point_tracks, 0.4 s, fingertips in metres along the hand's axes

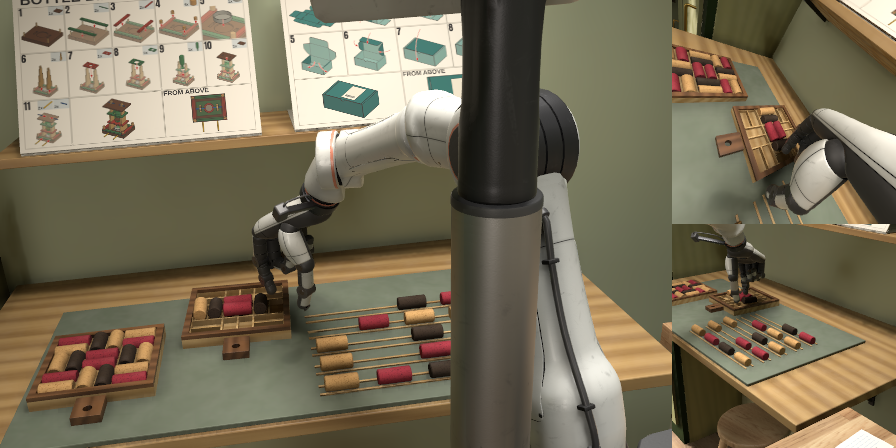R -87 118 1209, 6 93 37, -70 -22 68, 41, tips 21 24 177, 21 109 178, 9 62 105, -14 58 93, -31 56 85. Base. Camera 629, -6 -93 -36
0: (279.2, 226.9, 1.165)
1: (296.7, 295.6, 1.189)
2: (274.1, 285.6, 1.229)
3 thumb: (0.021, 0.024, 0.177)
4 index: (0.021, 0.109, 0.178)
5 middle: (0.009, 0.062, 0.105)
6 ring: (-0.014, 0.058, 0.093)
7 little: (-0.031, 0.056, 0.085)
base: (0.000, 0.000, 0.000)

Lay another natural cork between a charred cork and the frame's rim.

0: (294.4, 232.3, 1.141)
1: (315.3, 300.3, 1.171)
2: (284.5, 294.3, 1.198)
3 thumb: (0.021, 0.023, 0.177)
4 index: (0.021, 0.110, 0.178)
5 middle: (0.009, 0.062, 0.106)
6 ring: (-0.014, 0.058, 0.094)
7 little: (-0.030, 0.056, 0.085)
